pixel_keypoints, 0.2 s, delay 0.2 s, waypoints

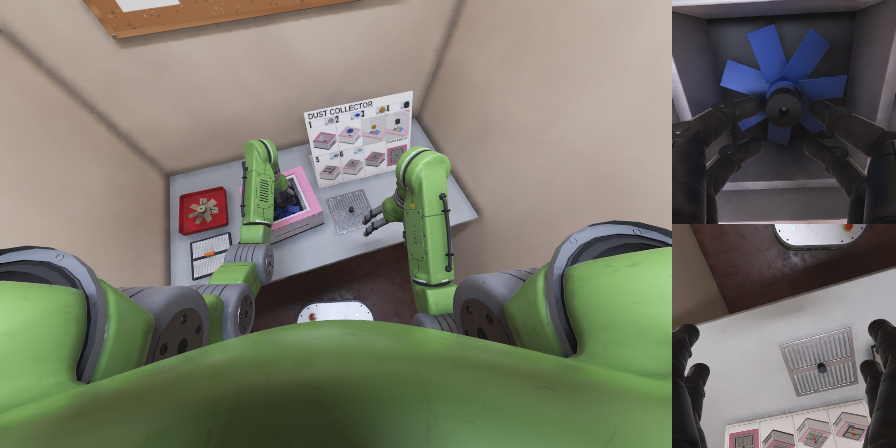R 160 6 647, 0 41 91, -100 4 -2, 126, tips 18 -74 147, 18 74 147, -18 74 147, -18 -74 147. L -212 -91 861, 0 42 91, -94 31 -14, 36, tips 18 26 146, 18 -26 147, -18 -26 146, -18 26 147. Base. Camera 1623, 0 -41 -91

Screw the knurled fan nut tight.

R565471500 L432441494438476487444458504t500500500i500499500m500500500r500499499 B500500500
